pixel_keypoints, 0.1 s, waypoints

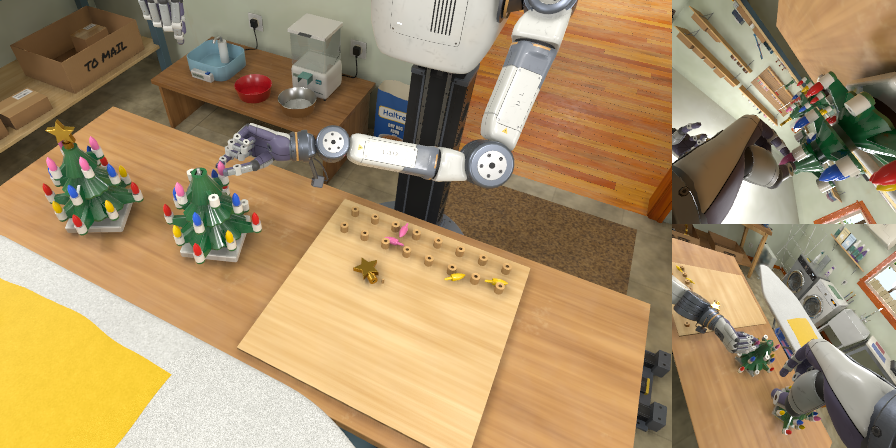R -298 -368 947, 0 67 74, 12 74 -66, 11, tips 15 29 124, 15 66 125, 7 44 75, -10 40 66, -21 39 60. L -222 -114 989, -74 50 -45, 67 56 -49, 3, tips 15 -34 124, 16 -59 125, 7 -45 63, -11 -43 56, -22 -42 51. Base. Camera 843, 0 -67 -74

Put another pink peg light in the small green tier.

R329126500345208498344217502t500501500i500499500m500500500r500500499l501500499 L436377500391418502387412499t501493498i501506498m500501501r500500500l501501501 B500500500
